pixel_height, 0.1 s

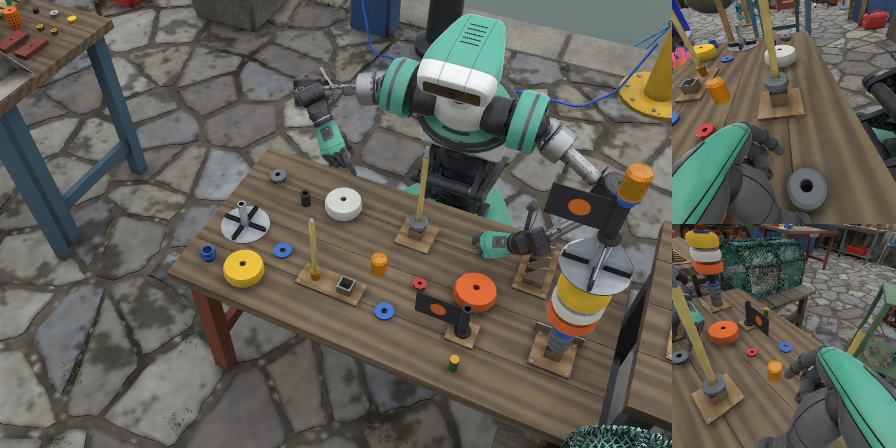R 25 1256 1326, 50 87 1, 4 -1 -100, 50, tips 15 2 125, 15 92 125, 6 43 74, -10 41 66, -22 39 60. L 428 1454 1172, 10 88 47, 98 -1 -19, 50, tips 15 -3 124, 15 -91 125, 6 -43 75, -10 -40 67, -21 -39 60. Base. Camera 1523, -1 76 65, 100 2 0

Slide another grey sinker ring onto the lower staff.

R334150285501505500501t500499500i500500500m500500500r500500499l500500500 L489244068501500500501t500500500i500500500m500499500r500500500l500500500 B500500500
